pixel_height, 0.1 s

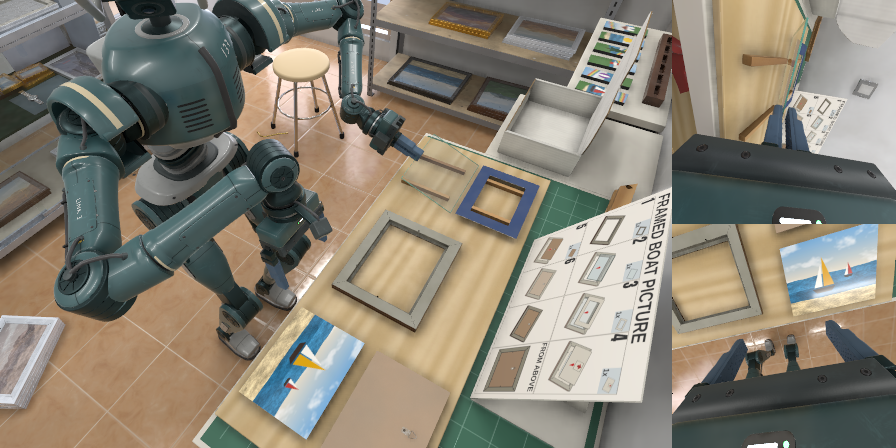R -71 611 419, 13 99 -8, -53 0 -85, 110. L 198 724 818, 80 32 -50, 27 -95 -17, 7. Base. Camera 792, -1 78 63, 100 2 0

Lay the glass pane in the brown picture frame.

R301257180 L416153067500500500493 B500500500
